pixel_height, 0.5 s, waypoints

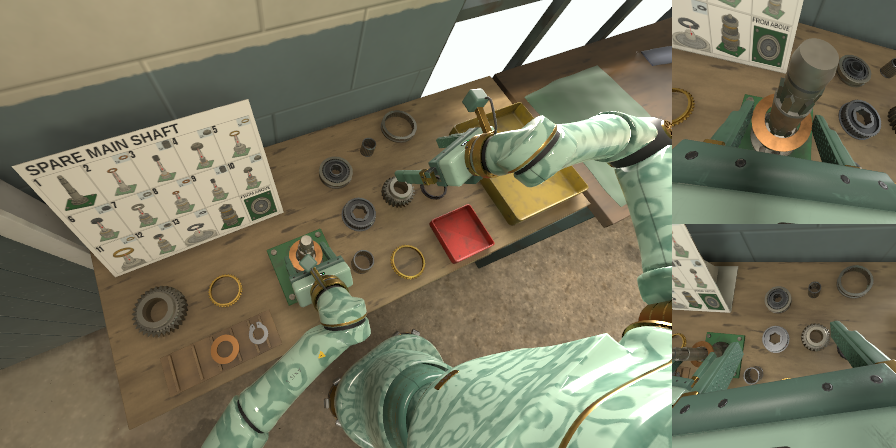R 216 496 336, -40 80 45, 75 0 67, 110. L 0 669 188, -32 63 71, 91 0 41, 73. Base. Camera 783, 9 93 36, 100 -10 0

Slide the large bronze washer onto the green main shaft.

R422158287 L306256101500500500490 B500500500
